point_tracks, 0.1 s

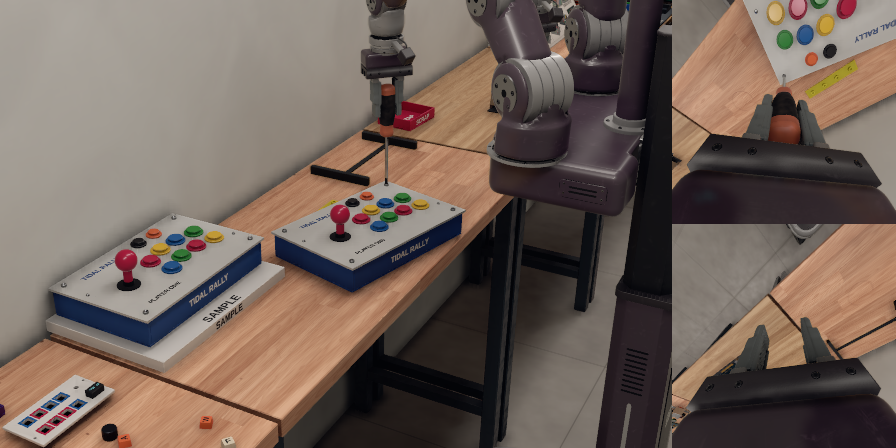R 431 -359 2156, -1 89 45, -86 23 -46, 46. L 103 -234 1964, 3 90 43, -97 12 -19, 33. Base. Camera 893, -1 -90 -44
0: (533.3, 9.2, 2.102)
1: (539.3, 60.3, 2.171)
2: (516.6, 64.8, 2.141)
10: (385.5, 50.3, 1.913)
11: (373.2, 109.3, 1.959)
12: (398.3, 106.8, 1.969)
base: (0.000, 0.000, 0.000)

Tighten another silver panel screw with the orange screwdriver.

0: (533.2, 9.2, 2.102)
1: (539.2, 60.3, 2.171)
2: (516.5, 64.8, 2.141)
10: (387.1, 44.5, 1.904)
11: (382.8, 103.2, 1.953)
12: (392.1, 102.1, 1.958)
